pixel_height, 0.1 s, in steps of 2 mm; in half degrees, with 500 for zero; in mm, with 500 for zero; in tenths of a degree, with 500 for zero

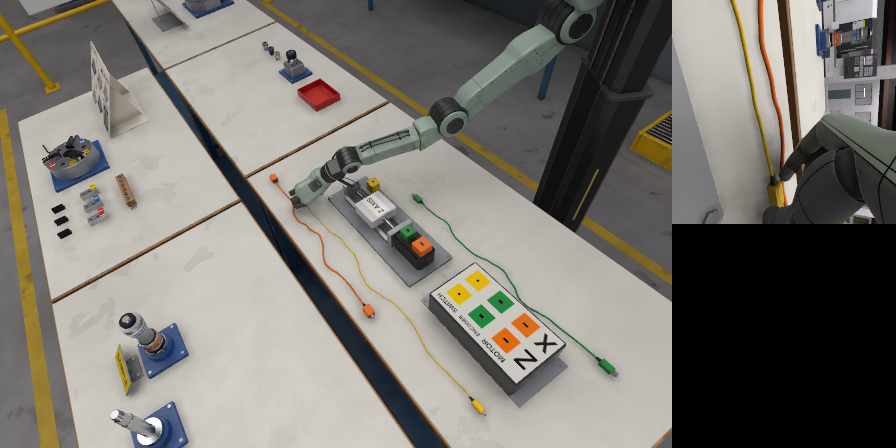R -275 1077 1003, -50 71 50, -70 0 -71, 20, tips 20 29 149, 20 83 150, 8 52 90, -13 48 80. Base. Camera 1955, -11 77 63, 99 14 0

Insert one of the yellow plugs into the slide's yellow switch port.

R301198437500500500501t500500500i500500500m500500500r500500499 B500500500
